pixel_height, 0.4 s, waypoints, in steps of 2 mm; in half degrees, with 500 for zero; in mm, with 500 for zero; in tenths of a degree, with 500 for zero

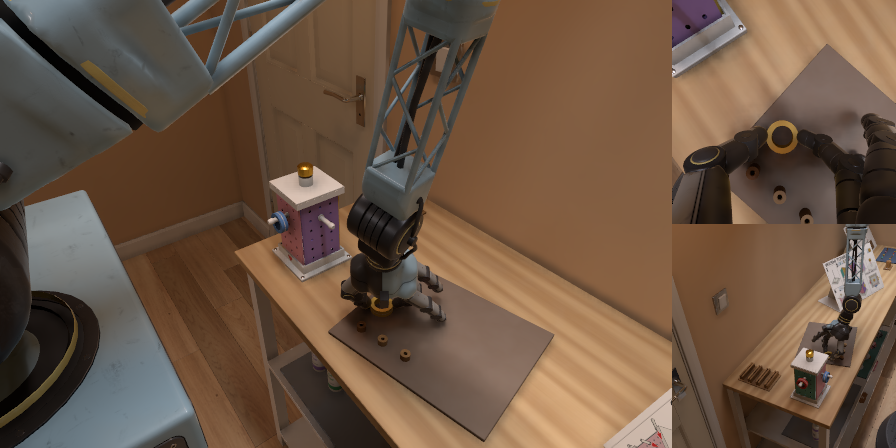R 74 618 623, 5 93 37, 100 -3 -7, 38, tips 0 -34 176, 30 106 171, 0 27 177, -30 107 170. Base. Camera 1474, -2 57 82, 100 3 0

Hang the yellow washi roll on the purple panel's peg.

R381288442490516501485t500508498i500492505m500490498r500492505 B500500500
